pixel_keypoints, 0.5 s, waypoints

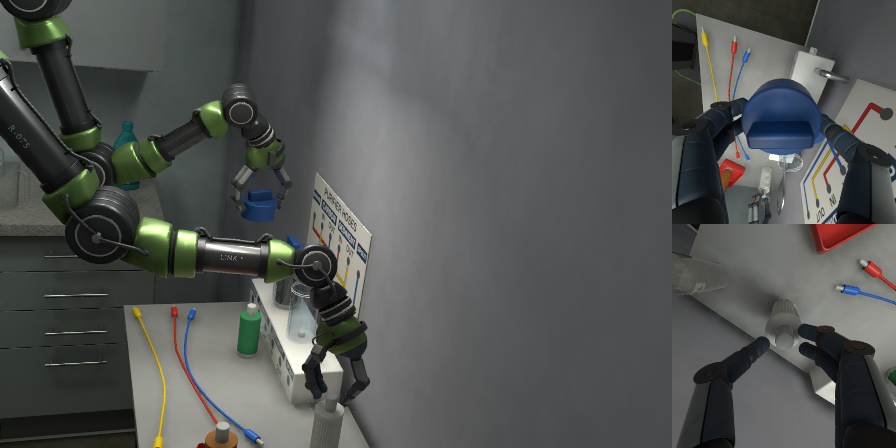R -6 296 1277, -14 92 36, -88 -28 38, 31, tips 0 -25 145, 12 24 147, -12 24 147. L -171 -47 1646, -14 92 36, 88 -5 47, 71, tips 0 43 145, 12 -45 146, -12 -46 146. Base. Camera 881, 13 -92 -36

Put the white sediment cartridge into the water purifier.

R505669503507765503484750502t500504500i500495500m500496500 L429392500439467498408469502t500466491i500528496m500528496 B500500500
